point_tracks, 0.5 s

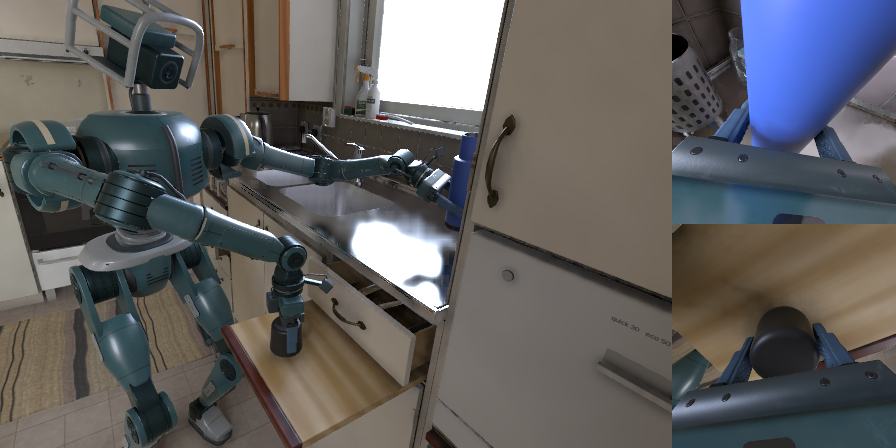R -111 254 826, -6 92 38, 33 38 -87, 73. L 342 -49 971, 76 60 -25, -56 41 -72, 73. Camera 1289, 6 -93 -36
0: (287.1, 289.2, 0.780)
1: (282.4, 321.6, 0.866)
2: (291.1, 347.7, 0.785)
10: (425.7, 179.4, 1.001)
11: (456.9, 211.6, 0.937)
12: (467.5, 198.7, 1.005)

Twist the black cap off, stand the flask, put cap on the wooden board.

0: (287.0, 289.0, 0.780)
1: (282.8, 322.7, 0.861)
2: (290.5, 346.0, 0.790)
10: (426.3, 191.6, 1.031)
11: (460.1, 220.3, 0.971)
12: (465.0, 211.2, 1.040)
